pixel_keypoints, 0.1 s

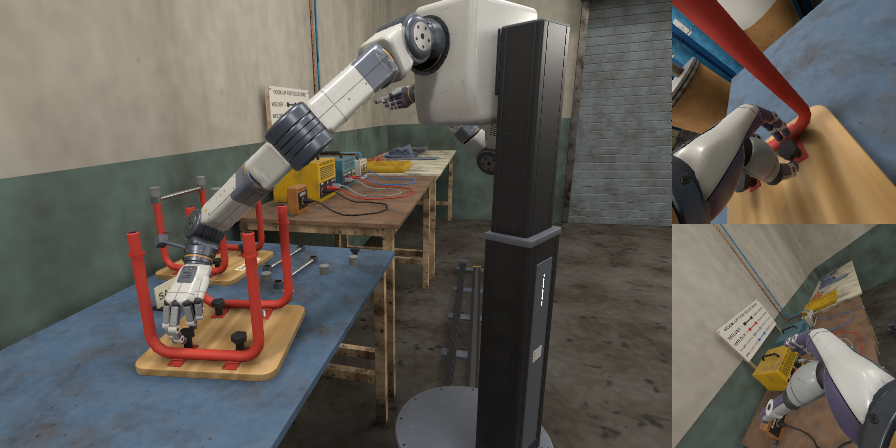R 173 -472 1561, -89 19 41, 33 -35 87, 96, tips 15 -12 123, 21 106 124, 4 106 125, -13 107 122, -28 104 102. L -316 224 861, 4 97 25, 18 -26 95, 40, tips 15 -19 124, 23 -74 125, 6 -75 125, -10 -41 63, -22 -40 58. Base. Camera 1201, -4 -97 -25

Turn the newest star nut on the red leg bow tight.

R574299500 L342577500352648495349666505t500495500i500504500m500505500r500501503l500500501
